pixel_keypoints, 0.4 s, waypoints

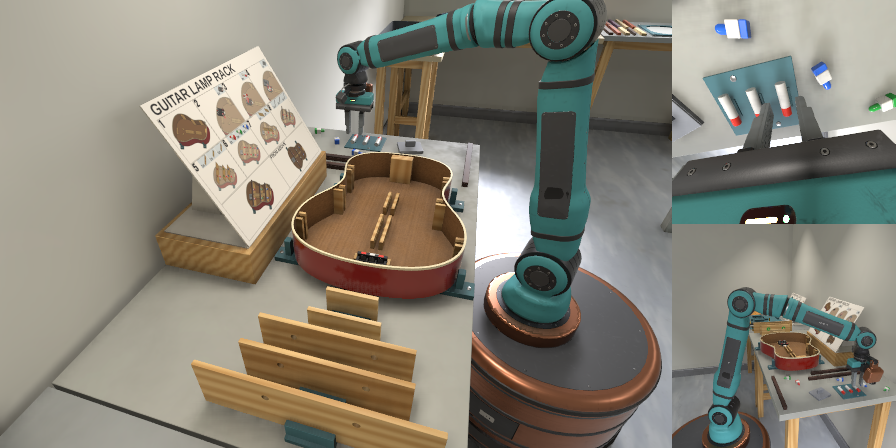R 61 -307 1278, 2 80 60, -96 -16 25, 30. Camera 549, -2 -80 -60

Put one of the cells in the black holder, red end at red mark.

R518315511525370511510367511
